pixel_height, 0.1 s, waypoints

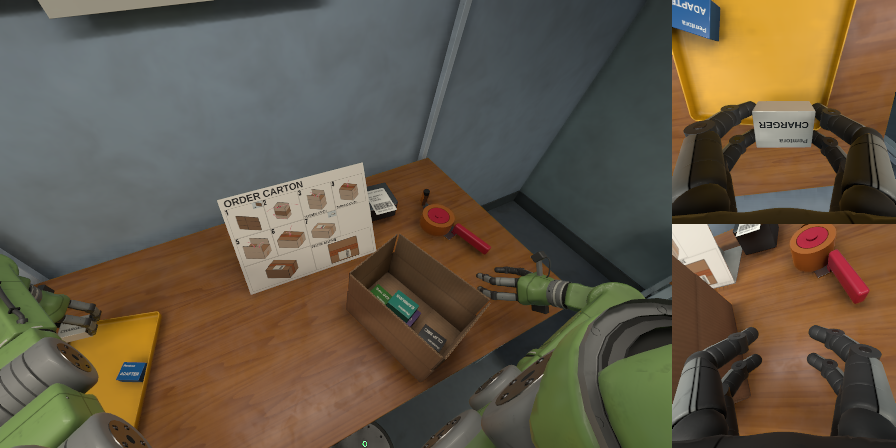R 416 689 379, -44 68 59, 89 25 38, 56, tips 18 -36 146, 18 36 147, -18 36 147, -18 -36 147. L -647 717 260, 0 100 0, -97 0 -24, 59, tips 18 37 146, 18 -38 146, -18 -37 146, -18 38 146. Base. Camera 803, 0 77 64, 100 0 0

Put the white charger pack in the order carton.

R490279115500499500499t500499500i500500500m500500500r500500500 L102319096505523499486t500494499i500510499m500508499r500490498 B500500500
